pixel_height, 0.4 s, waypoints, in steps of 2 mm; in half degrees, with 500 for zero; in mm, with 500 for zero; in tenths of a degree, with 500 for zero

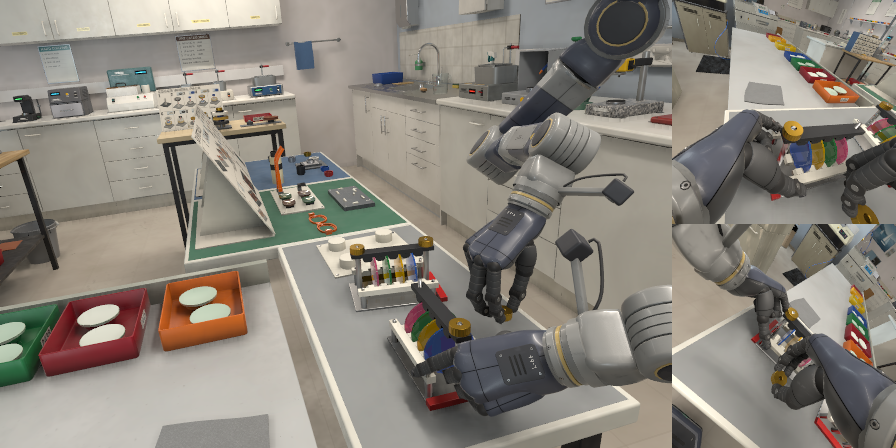R 202 350 554, 0 100 0, -90 0 -45, 16, tips 15 29 124, 24 60 126, 6 61 125, -10 41 57, -21 41 52. L 121 377 477, -20 65 74, 97 1 25, 61, tips 16 4 125, 16 -98 126, 6 -45 63, -11 -43 56, -22 -42 51. Base. Camera 1274, -3 35 94, 100 8 0

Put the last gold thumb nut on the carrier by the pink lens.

R491283479499465500485t501516496i498493498m500494497r501500500l500500499 L456362448501499499485t505467501i500537501m500501500r501501500l500500500 B500500500
